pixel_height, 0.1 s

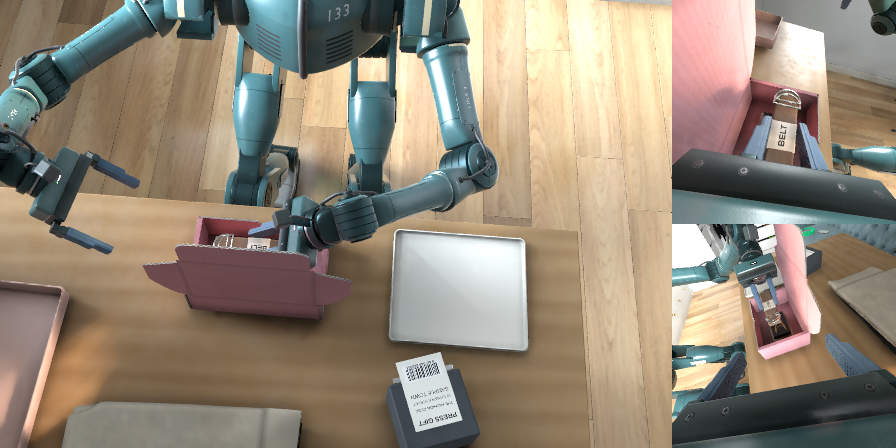R -338 1114 570, 80 57 -19, -24 0 -97, 110. L -126 1200 556, -79 62 6, 8 0 100, 35. Base. Camera 1315, 1 90 45, 100 -1 0

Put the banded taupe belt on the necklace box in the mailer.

L256251095500500500495
